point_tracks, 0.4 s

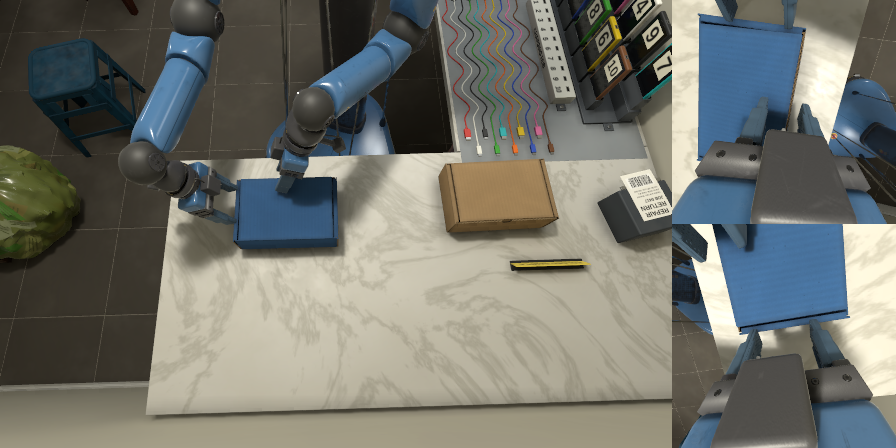R -243 -46 833, 42 27 87, 4 95 -31, 70. L -121 -106 838, -36 45 82, -2 -88 47, 44. Base. Camera 857, -1 -31 -95
0: (187.6, 183.9, 0.729)
1: (229.3, 184.8, 0.847)
2: (227.1, 221.6, 0.819)
10: (296.6, 144.2, 0.740)
11: (282.6, 165.4, 0.853)
12: (281.3, 188.6, 0.823)
base: (0.000, 0.000, 0.000)

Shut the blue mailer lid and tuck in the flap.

0: (190.2, 185.8, 0.738)
1: (230.6, 186.5, 0.857)
2: (228.4, 223.0, 0.829)
10: (296.8, 148.1, 0.749)
11: (283.0, 168.0, 0.862)
12: (281.8, 191.1, 0.833)
